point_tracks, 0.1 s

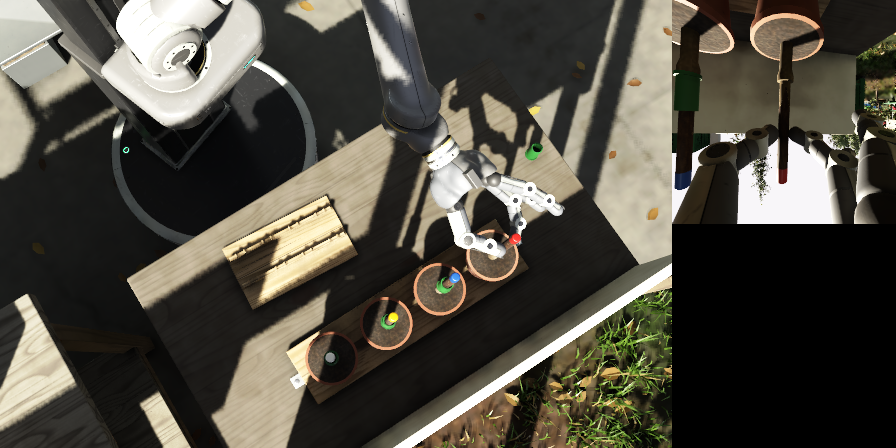R 290 26 1227, 61 77 21, 77 -63 11, 13, tips 0 -20 175, 30 97 176, 0 16 178, -30 95 176. Base. Camera 1443, -1 -19 -98
0: (463.9, 183.8, 1.202)
1: (496.4, 244.2, 1.226)
2: (510.5, 232.2, 1.229)
3: (0.000, -0.020, 0.175)
4: (0.030, 0.097, 0.176)
5: (0.000, 0.016, 0.178)
6: (-0.030, 0.095, 0.176)
base: (0.000, 0.000, 0.000)

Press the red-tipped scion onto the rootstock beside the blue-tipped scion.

0: (460.7, 177.4, 1.197)
1: (491.4, 239.9, 1.220)
2: (508.3, 224.0, 1.229)
3: (0.000, -0.028, 0.175)
4: (0.030, 0.104, 0.172)
5: (0.000, 0.025, 0.177)
6: (-0.030, 0.102, 0.173)
